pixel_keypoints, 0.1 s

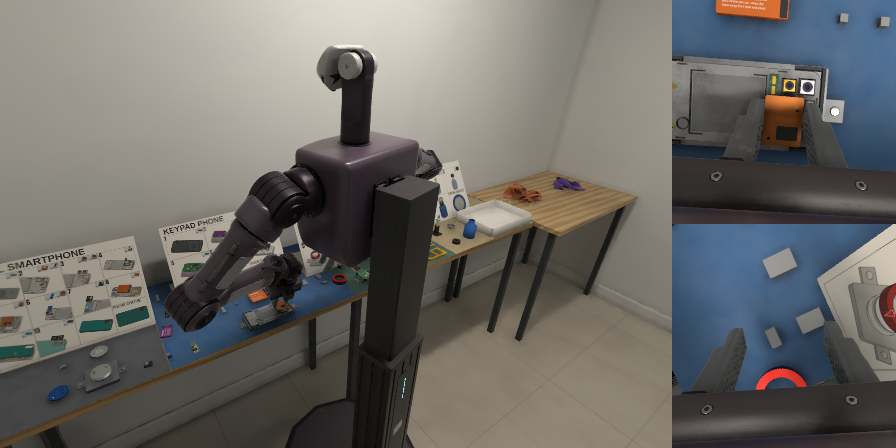R -47 162 1431, -43 84 32, -23 -45 86, 63. L -193 266 1269, -24 66 71, 84 -23 50, 31. Base. Camera 1667, 2 -89 -45

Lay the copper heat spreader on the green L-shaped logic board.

R500522500 L450588505449613502439619506
